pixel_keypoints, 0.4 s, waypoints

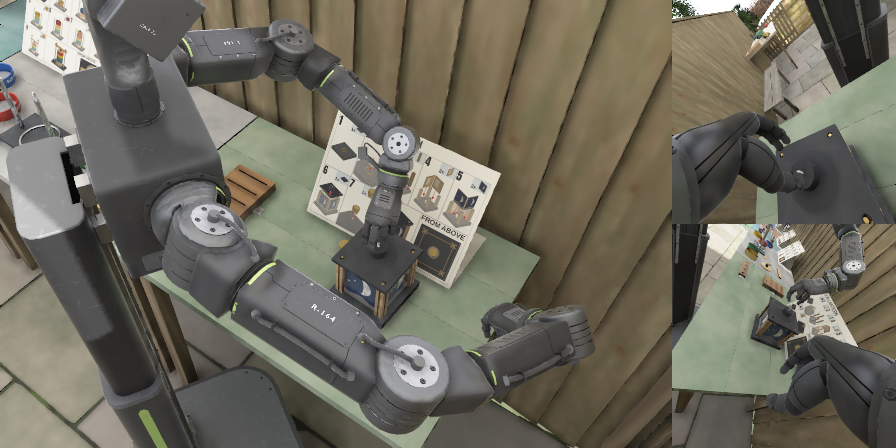R 278 208 1092, -1 64 77, -44 -69 57, 18, tips 12 17 105, 13 61 105, 5 36 62, -8 33 55, -18 33 50. L 80 20 1304, -1 65 76, 35 -71 61, 40, tips 13 -14 105, 20 -66 105, 5 -66 105, -9 -34 55, -18 -33 50. Base. Camera 2020, 1 -65 -76

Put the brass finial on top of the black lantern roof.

R672619500662687501652664499t500500500i500500500m500500500l500500500 L511436489510483489511512490t500501500i500501500m500500500r500500501l500500500 B500500500
